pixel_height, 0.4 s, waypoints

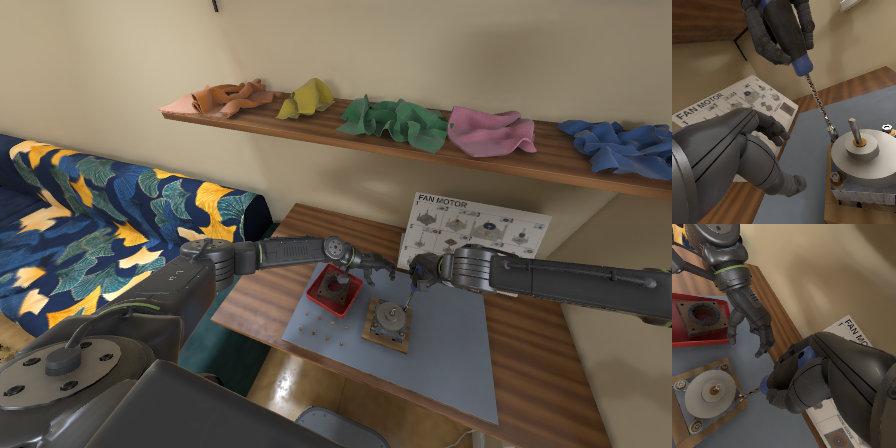R 210 511 298, -1 100 -6, -13 6 99, 22, tips 13 21 104, 21 55 106, 5 56 105, -9 36 47, -18 35 43. L 141 613 362, 39 90 -18, -91 35 -22, 49, tips 13 -8 104, 20 -70 106, 5 -70 105, -8 -34 55, -18 -33 50. Base. Camera 755, 0 71 70, 100 0 0

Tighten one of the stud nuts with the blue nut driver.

R417278249501503500485t502509498i498490497m500497499r500500500l500500500 L381279141500500500501t500500500i500500500m500500500r500500500l500500500 B500500500
